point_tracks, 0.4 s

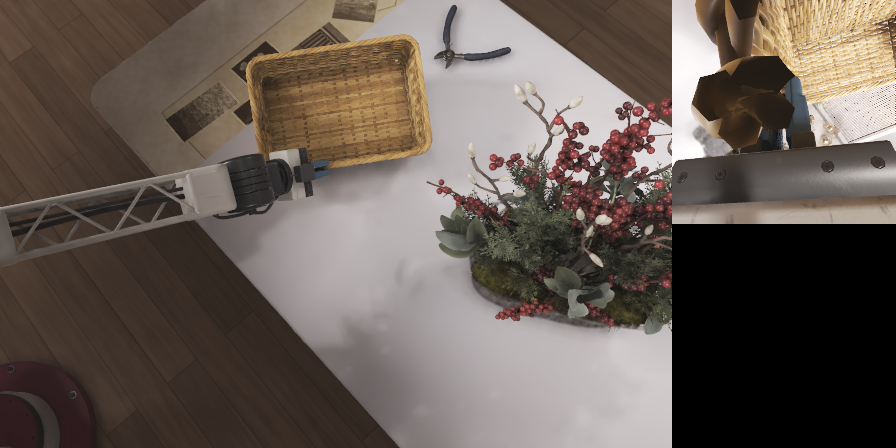R -35 -113 1115, 69 -21 69, -15 -98 -15, 8. Camera 1124, -5 -33 -94
0: (273.2, 176.9, 1.032)
1: (319.2, 174.5, 1.117)
2: (317.1, 161.1, 1.113)

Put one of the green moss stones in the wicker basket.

0: (231.9, 179.2, 1.020)
1: (279.7, 176.1, 1.109)
2: (276.8, 166.7, 1.109)
